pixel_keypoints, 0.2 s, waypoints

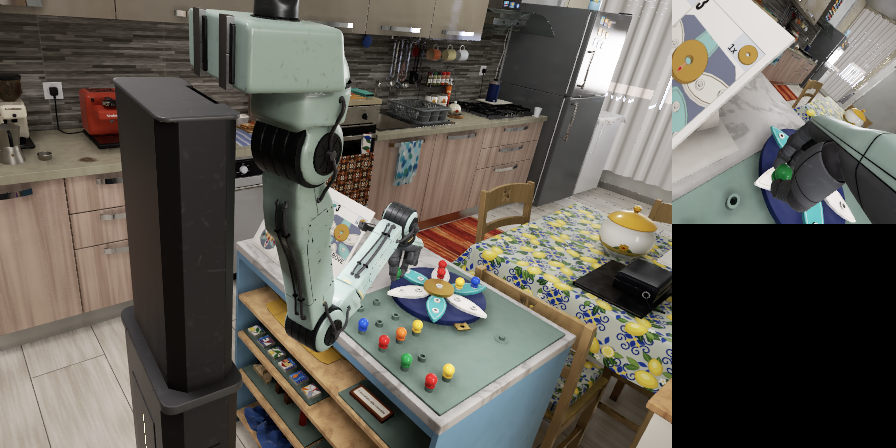R 174 139 1389, -9 88 46, 46 -37 81, 12, tips 20 38 148, 30 70 150, 8 69 150, -13 51 67. Base. Camera 812, 11 -90 -43

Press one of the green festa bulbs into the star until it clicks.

R575509526567564530568559523t501517495i499492497m500491496r500500501 B500500500
